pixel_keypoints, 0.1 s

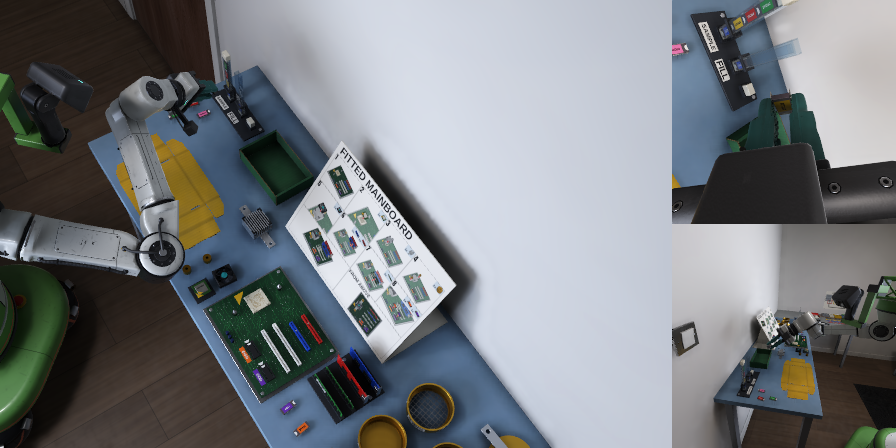R -305 -319 1753, 46 -23 86, 65 -57 -50, 15. Base. Camera 2425, 6 -48 -88

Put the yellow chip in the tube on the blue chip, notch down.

R340300504370298502377289504 B500500500
